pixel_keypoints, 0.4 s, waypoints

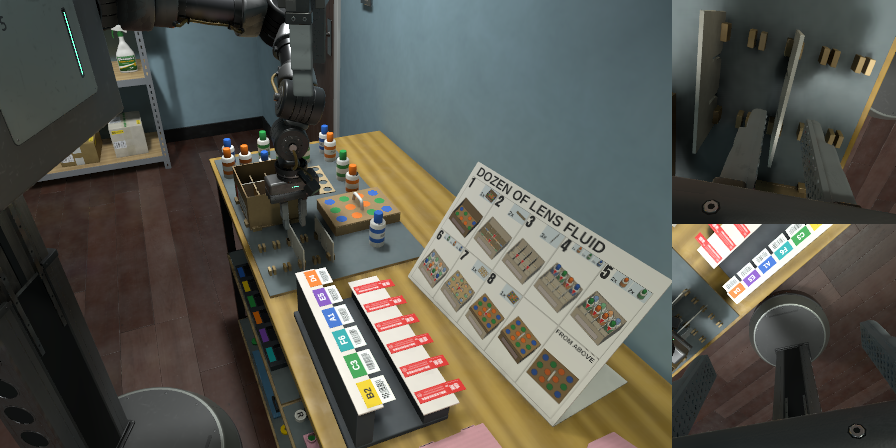R -29 -182 549, -1 82 57, -9 57 -82, 110. L -96 -6 1090, 0 82 58, -93 21 -31, 28. Base. Camera 730, 1 -82 -58

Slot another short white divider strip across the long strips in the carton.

R471113500 L456454526452521526466517523 B500500500
